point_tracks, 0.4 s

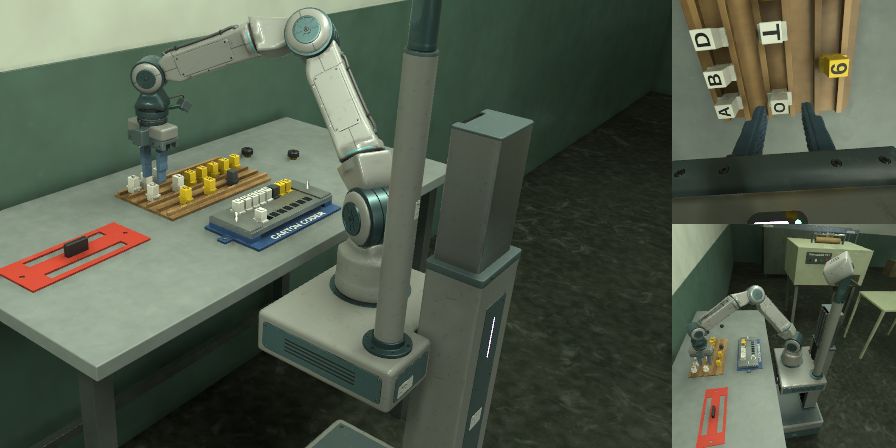R -403 -110 1676, -7 90 42, 81 30 -51, 36. Base. Camera 723, 7 -90 -43
0: (151.5, 121.2, 1.626)
1: (144.8, 169.9, 1.690)
2: (162.1, 176.5, 1.662)
base: (0.000, 0.000, 0.000)

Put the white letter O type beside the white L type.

0: (149.7, 123.7, 1.629)
1: (143.0, 172.1, 1.694)
2: (160.3, 178.8, 1.666)
